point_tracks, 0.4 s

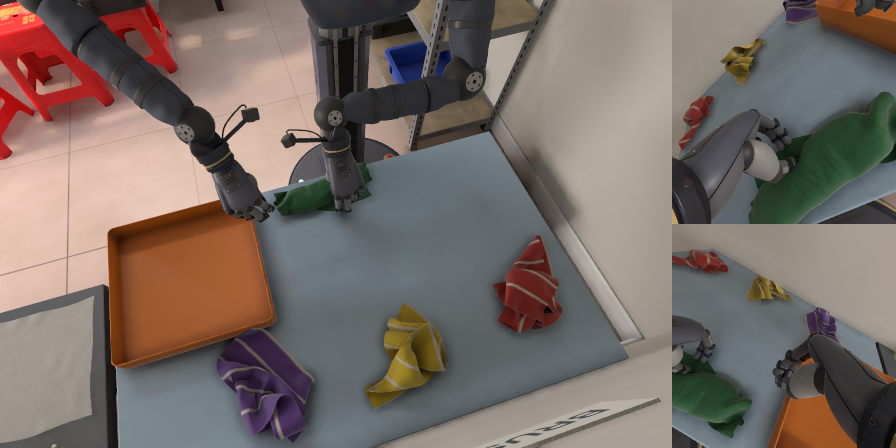R -152 -34 845, 29 36 89, 38 81 -45, 0, tips 15 42 124, 24 50 125, 6 51 125, -10 41 60, -21 41 55. L 7 -59 962, 1 39 92, -29 -88 38, 18, tips 15 -30 124, 23 -65 125, 6 -62 125, -10 -40 66, -22 -40 59. Base. Camera 847, -3 -45 -89
0: (236.5, 182.3, 0.738)
1: (263.7, 203.6, 0.849)
2: (266.5, 210.8, 0.840)
3: (0.015, 0.042, 0.124)
4: (0.024, 0.050, 0.125)
5: (0.006, 0.051, 0.125)
6: (-0.010, 0.041, 0.060)
7: (-0.021, 0.041, 0.055)
10: (337.6, 174.4, 0.852)
11: (335.7, 192.4, 0.969)
12: (340.2, 205.7, 0.955)
13: (0.015, -0.030, 0.124)
14: (0.023, -0.065, 0.125)
15: (0.006, -0.062, 0.125)
16: (-0.010, -0.040, 0.066)
17: (-0.022, -0.040, 0.059)
base: (0.000, 0.000, 0.000)

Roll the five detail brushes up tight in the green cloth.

0: (236.4, 182.4, 0.738)
1: (263.7, 203.7, 0.849)
2: (266.5, 210.9, 0.840)
3: (0.016, 0.045, 0.123)
4: (0.023, 0.048, 0.124)
5: (0.006, 0.050, 0.124)
10: (337.7, 174.8, 0.854)
11: (336.8, 195.7, 0.968)
12: (339.2, 202.7, 0.961)
13: (0.016, -0.047, 0.120)
14: (0.023, -0.060, 0.124)
15: (0.006, -0.055, 0.123)
16: (-0.010, -0.040, 0.062)
17: (-0.021, -0.040, 0.057)
